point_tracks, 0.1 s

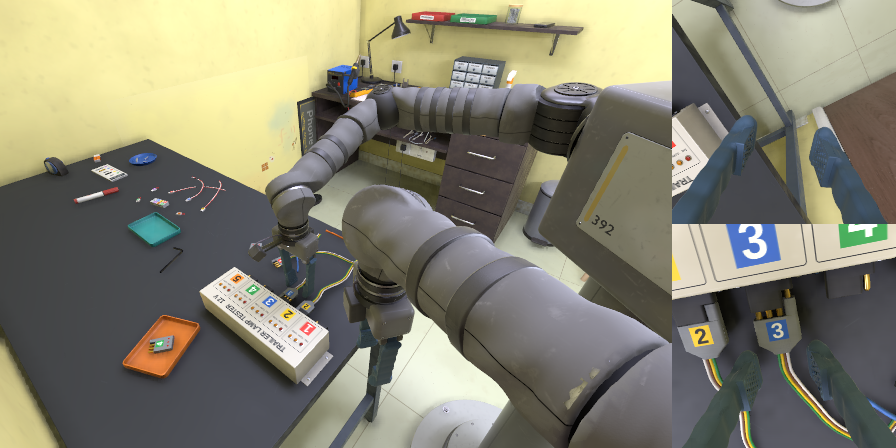R -87 145 793, 1 80 60, -78 -37 51, 39. L 57 201 499, 1 80 60, 24 59 -78, 46. Camera 629, -1 -80 -60
0: (294.8, 245.5, 0.721)
1: (307.7, 289.1, 0.778)
2: (290.1, 277.8, 0.808)
10: (378.7, 304.3, 0.427)
11: (380.2, 376.1, 0.474)
12: (366.0, 337.0, 0.524)

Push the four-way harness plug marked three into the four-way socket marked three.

0: (295.2, 245.2, 0.721)
1: (304.9, 286.7, 0.784)
2: (293.6, 279.4, 0.803)
